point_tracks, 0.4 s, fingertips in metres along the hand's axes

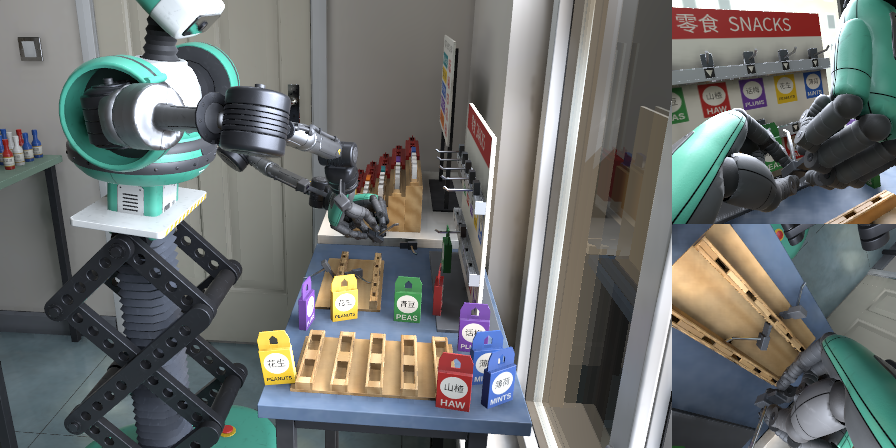R 70 16 1349, 71 46 53, -70 49 52, 8, tips 15 30 125, 15 63 125, 7 43 74, -10 40 66, -21 39 60. L 93 23 1371, 33 82 -48, -74 53 40, 0, tips 15 -36 124, 16 -59 125, 7 -45 62, -10 -43 56, -22 -41 51. Base. Camera 583, 0 -94 -33
0: (327.4, 204.0, 1.286)
1: (371.8, 227.1, 1.342)
2: (362.6, 233.3, 1.356)
3 thumb: (0.015, 0.030, 0.125)
4 index: (0.015, 0.063, 0.125)
5 middle: (0.007, 0.043, 0.074)
6 ring: (-0.010, 0.040, 0.066)
7 little: (-0.021, 0.039, 0.060)
10: (358.3, 190.4, 1.429)
11: (373.4, 235.6, 1.376)
12: (380.5, 230.7, 1.367)
13 thumb: (0.015, -0.036, 0.124)
14 index: (0.016, -0.059, 0.125)
15 middle: (0.007, -0.045, 0.062)
16 ring: (-0.010, -0.043, 0.056)
17 little: (-0.022, -0.041, 0.051)
base: (0.000, 0.000, 0.000)

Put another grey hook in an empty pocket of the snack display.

0: (327.6, 204.2, 1.286)
1: (370.6, 228.1, 1.344)
2: (363.9, 232.6, 1.354)
3 thumb: (0.015, 0.038, 0.125)
4 index: (0.016, 0.055, 0.126)
10: (358.4, 190.5, 1.429)
11: (373.5, 235.6, 1.376)
12: (380.4, 230.9, 1.368)
13 thumb: (0.016, -0.047, 0.121)
14 index: (0.017, -0.048, 0.122)
17 little: (-0.021, -0.041, 0.051)
